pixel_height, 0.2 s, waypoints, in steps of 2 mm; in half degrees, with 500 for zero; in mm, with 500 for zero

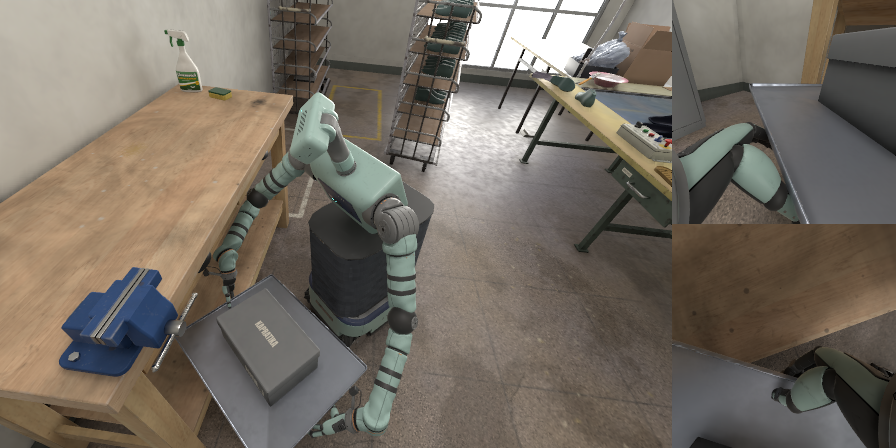R -349 1085 688, 23 44 -87, -11 90 42, 0, tips 13 38 103, 18 49 104, 2 49 103. L 18 1119 327, -49 66 57, 72 -5 69, 79, tips 16 6 103, 17 -81 106, 3 -90 105. Camera 1490, 4 67 74, 100 -7 0

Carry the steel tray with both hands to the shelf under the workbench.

R227299197503506501500t501523487i498477487m502482489 L308407179497506498499t500499500i501502501m500499500
